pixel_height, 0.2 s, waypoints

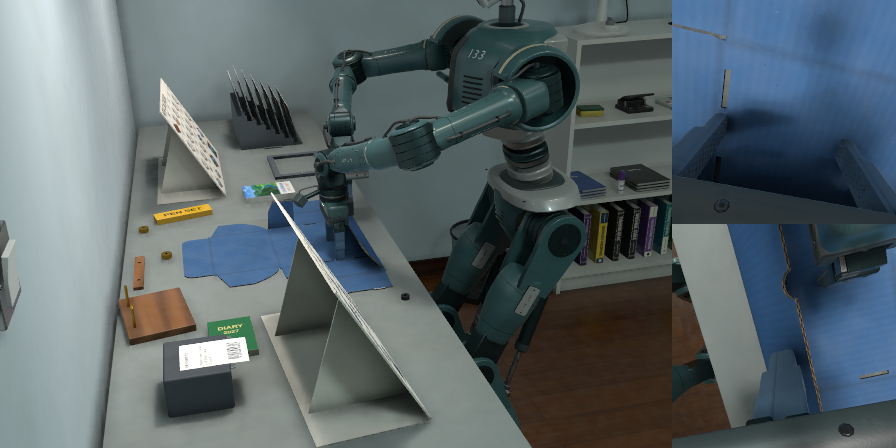R 0 730 1769, 4 98 -20, -98 0 -20, 0. L -33 771 1639, 0 100 0, -21 0 98, 99. Base. Camera 786, -2 40 92, 100 4 0

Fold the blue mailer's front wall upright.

R342212043501500500500 L335250001500501500501 B500500500
